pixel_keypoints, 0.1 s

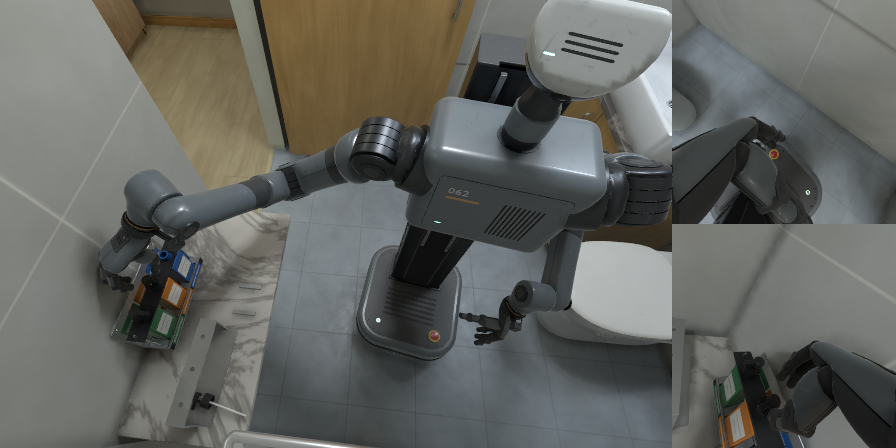R -415 111 714, -8 54 84, -82 44 -36, 39, tips 16 19 123, 26 74 124, 6 74 125, -13 40 65. L 405 311 1006, -75 22 62, -55 -72 -42, 96, tips 17 13 122, 29 -106 123, 6 -107 125, -18 -107 121. Base. Camera 1700, -2 -48 -87

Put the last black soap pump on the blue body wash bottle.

R287550481323579484297599484t500500500i500499500m500500500r500500501 L677651500 B500500500
